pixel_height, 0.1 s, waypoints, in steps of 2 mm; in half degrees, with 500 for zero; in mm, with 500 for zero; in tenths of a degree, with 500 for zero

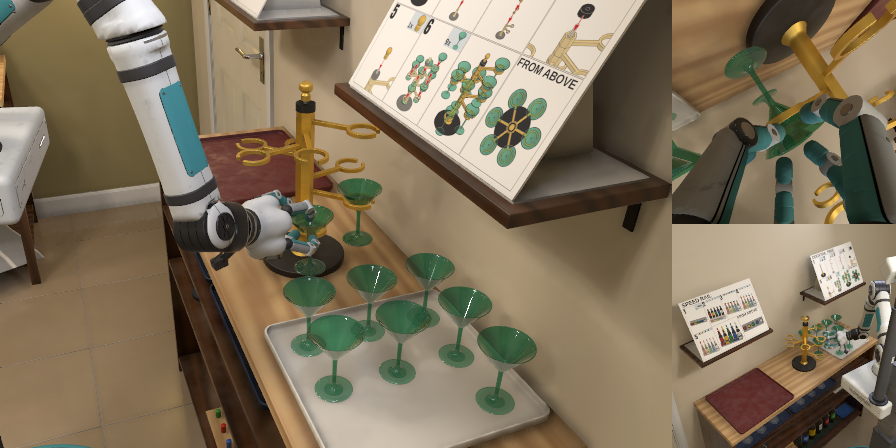R -50 570 1006, 48 42 77, 23 -91 35, 30, tips 0 -12 146, 35 -11 146, 17 23 147, -17 24 147, -35 -11 147. Base. Camera 1587, 2 49 87, 100 -4 0

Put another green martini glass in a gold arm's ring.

R286224518499500500499t500500500i500500500m500500500r500500500l500500500 B500500500
